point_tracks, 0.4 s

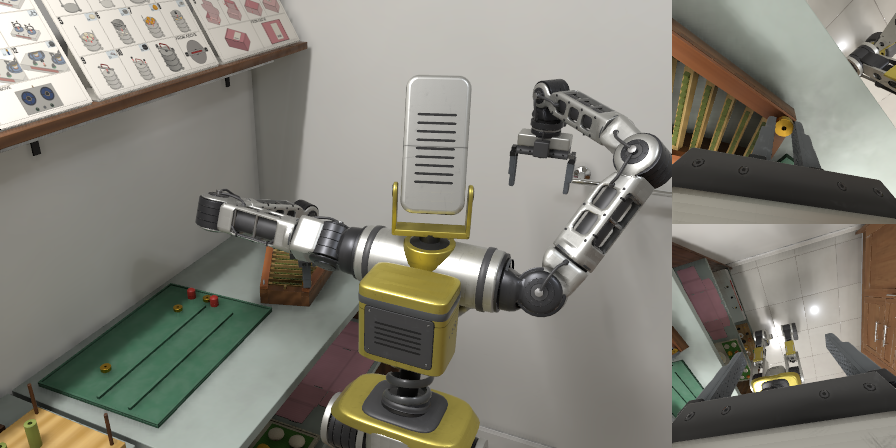R 467 -92 1435, 1 91 42, 90 18 -41, 110. L -82 159 1755, 1 91 42, 11 42 -90, 23. Base. Camera 960, -1 -91 -42
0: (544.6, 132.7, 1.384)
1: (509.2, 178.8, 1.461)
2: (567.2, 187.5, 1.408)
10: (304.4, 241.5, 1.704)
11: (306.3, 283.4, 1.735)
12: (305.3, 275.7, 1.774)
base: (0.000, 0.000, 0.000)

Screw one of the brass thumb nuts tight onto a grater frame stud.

10: (304.3, 241.4, 1.704)
11: (303.2, 280.8, 1.748)
12: (308.2, 278.1, 1.762)
